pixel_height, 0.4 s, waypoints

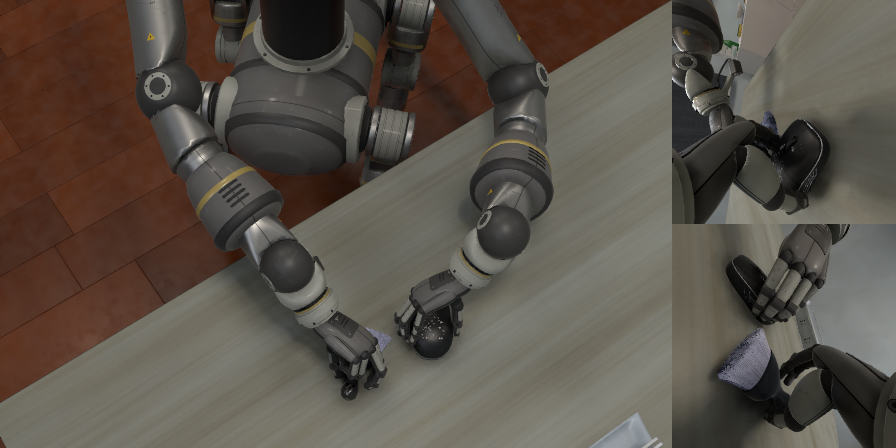R 25 1485 580, -1 88 -47, 93 -17 -33, 35, tips 12 15 104, 20 62 105, 6 63 105, -8 34 51, -19 34 46. L 140 1483 652, 4 88 -48, 100 -4 0, 58, tips 12 -5 105, 17 -76 105, 4 -76 106, -10 -71 102, -22 -70 93. Camera 1502, 0 87 49, 100 0 0

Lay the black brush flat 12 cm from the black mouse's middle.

R354373024500500500505t500498500i500503500m499502500r500500504l501499503 L431329018500500500485t500495500i500503500m500502500r500501500l500500499
